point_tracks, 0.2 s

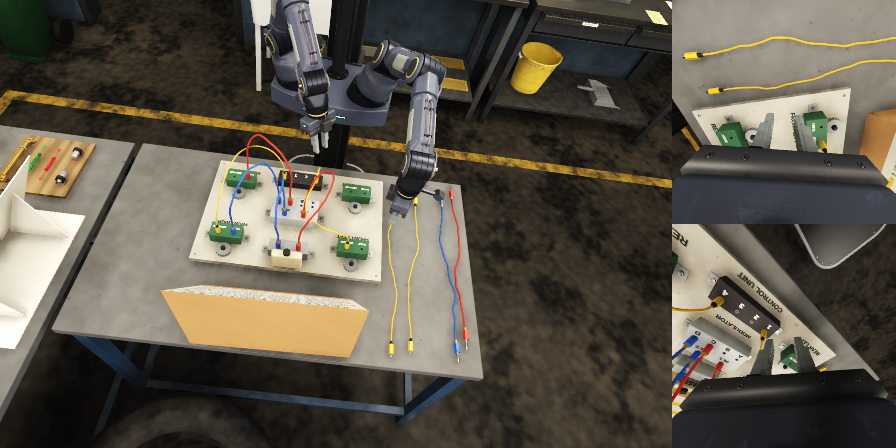R -51 -254 1354, 5 68 73, 71 -54 46, 28. L 173 -25 1235, -17 54 82, -31 76 -57, 28. Base. Camera 1108, 10 -56 -82
0: (316.6, 113.3, 1.266)
1: (314.1, 148.8, 1.343)
2: (324.8, 142.1, 1.365)
10: (405.0, 190.3, 1.137)
11: (390.9, 220.9, 1.222)
12: (394.7, 208.8, 1.249)
base: (0.000, 0.000, 0.000)

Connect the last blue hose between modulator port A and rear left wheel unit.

0: (322.8, 113.6, 1.264)
1: (316.6, 147.1, 1.347)
2: (328.1, 141.2, 1.368)
10: (403.9, 188.3, 1.139)
11: (393.3, 220.1, 1.223)
12: (398.6, 208.5, 1.250)
